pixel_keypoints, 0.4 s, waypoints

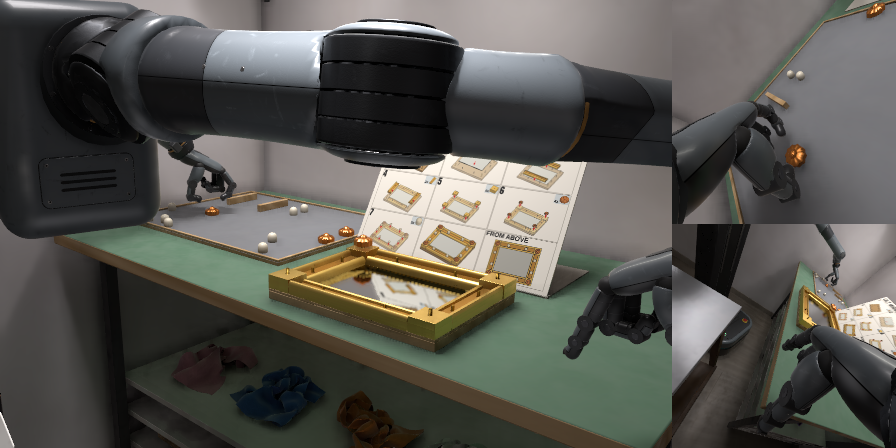R 291 137 644, -2 97 24, -62 -20 75, 71, tips 17 -13 122, 29 105 124, 6 43 75, -13 40 67. L -311 -57 1637, 1 97 25, -87 13 -48, 27, tips 17 -16 108, 27 -76 109, 6 -43 75, -13 -40 66. Base. Camera 393, 1 -97 -25

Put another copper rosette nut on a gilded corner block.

R810531500838732503753684498t500500500i500500500m500500500r500500500 L374414506366487505387483507t500500500i499500500m500500499r500500500 B500500500
